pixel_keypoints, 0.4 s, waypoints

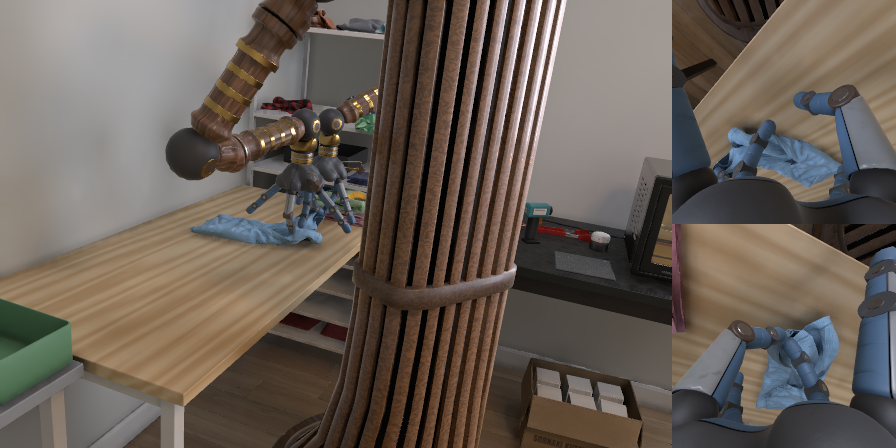R -42 -44 1866, -9 95 31, -71 16 -69, 0, tips 0 -10 175, 129 0 171, 0 10 173, -115 0 177. L -109 3 1631, -9 94 32, -33 27 -91, 42, tips 0 31 179, 146 0 157, 0 -30 179, -146 0 157. Base. Camera 1427, 9 -94 -32

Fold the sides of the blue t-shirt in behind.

R486415495486468495482470495t500515490i500500500m500479485r500500500 L465438499458506497466496502i500500500m500501500r500500500 B500500500
